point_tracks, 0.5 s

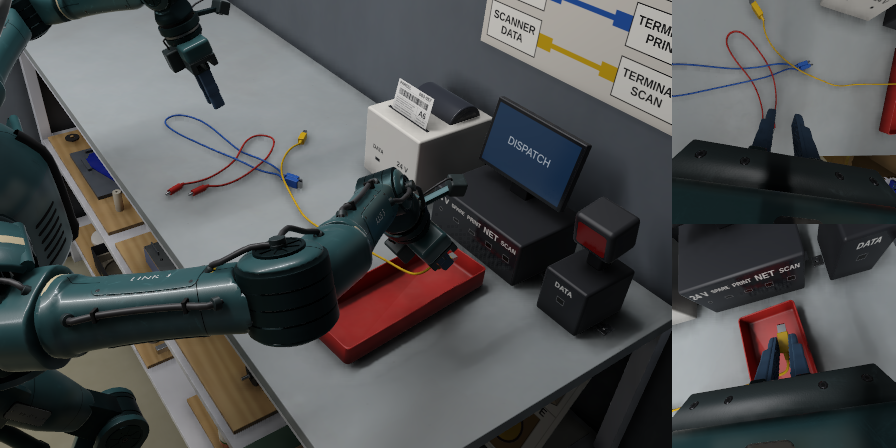R 160 51 1055, 47 42 77, 54 55 -63, 14. L -218 -225 1230, 30 75 59, 46 43 -78, 24. Base. Camera 754, 3 -79 -61
0: (408.8, 223.0, 0.963)
1: (432.3, 249.8, 1.066)
2: (446.3, 262.7, 1.045)
10: (184.2, 36.0, 1.159)
11: (217.0, 100.8, 1.213)
12: (209.1, 93.7, 1.247)
base: (0.000, 0.000, 0.000)

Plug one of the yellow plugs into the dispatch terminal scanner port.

0: (435.3, 231.8, 0.987)
1: (459.8, 260.9, 1.085)
2: (468.4, 268.1, 1.072)
10: (184.3, 35.8, 1.159)
11: (217.1, 100.6, 1.213)
12: (209.2, 93.6, 1.247)
